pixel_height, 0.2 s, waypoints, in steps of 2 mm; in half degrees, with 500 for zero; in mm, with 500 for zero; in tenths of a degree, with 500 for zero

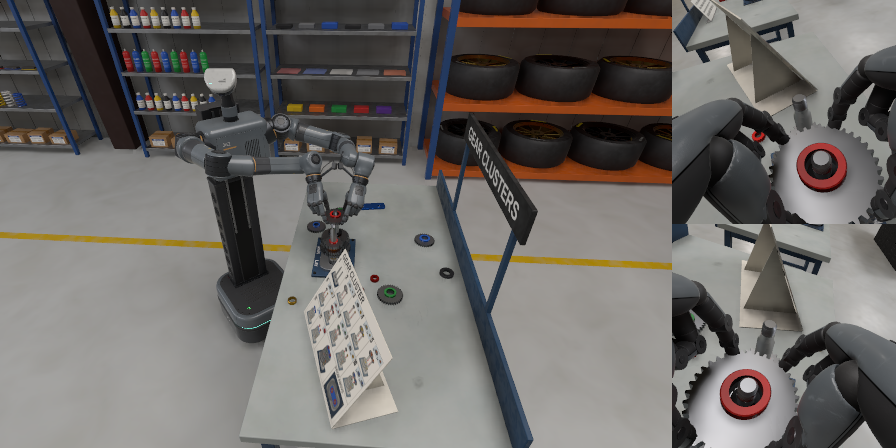R -40 830 1226, 35 94 -3, -22 5 -97, 48, tips 9 2 123, 27 89 125, 6 45 64, -14 43 56. L 32 830 1223, -37 93 3, -7 -6 100, 48, tips 10 -5 123, 28 -92 125, 6 -45 63, -14 -42 56. Base. Camera 1881, 0 58 81, 100 0 0

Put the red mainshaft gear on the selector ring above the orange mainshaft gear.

R327217517500498499485t508520501i498481499m500500500r500500500 L341218516500504501485t506484500i499520500m500500500r500500500 B500500500
